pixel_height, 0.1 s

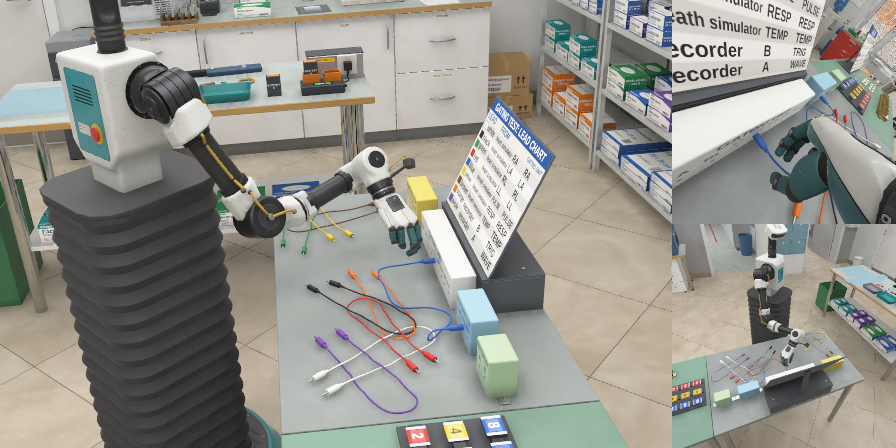R 122 899 1683, 7 100 4, 51 0 -86, 21, tips 15 29 124, 23 65 125, 6 65 125, -10 41 66, -21 40 59. Base. Camera 969, -3 44 90, 100 6 0

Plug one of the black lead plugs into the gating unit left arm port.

R400244073499469501499t500500500i500500500m500500500r500500500l500499501 B500500500
